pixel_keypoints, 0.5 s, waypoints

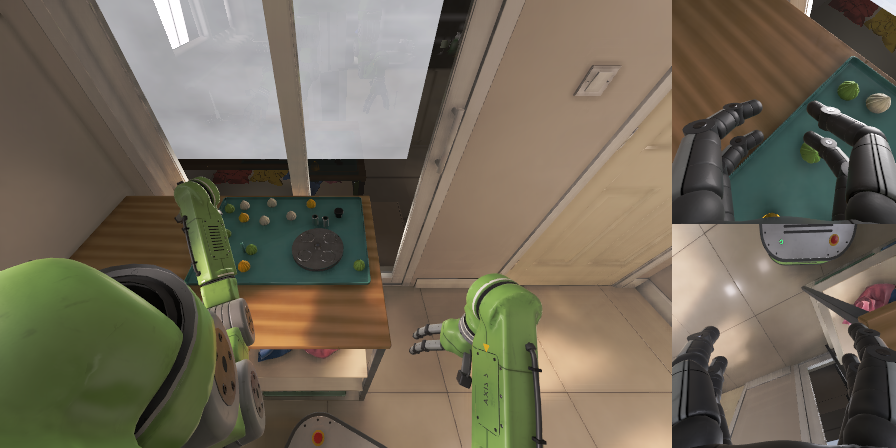R 252 298 558, 0 70 72, -91 -30 29, 126, tips 18 -74 147, 18 74 147, -18 74 147, -18 -74 147. L -442 -15 806, -46 20 87, 72 -49 49, 45, tips 18 30 147, 18 -30 147, -18 -30 147, -18 30 147. Base. Head 25 46. Camera 668, 0 -70 -72

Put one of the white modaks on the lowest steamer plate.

R631667500645720500578675500 L417436643427450628408460639t500500500i500500500m500500500r500501500 B500500500 E499500
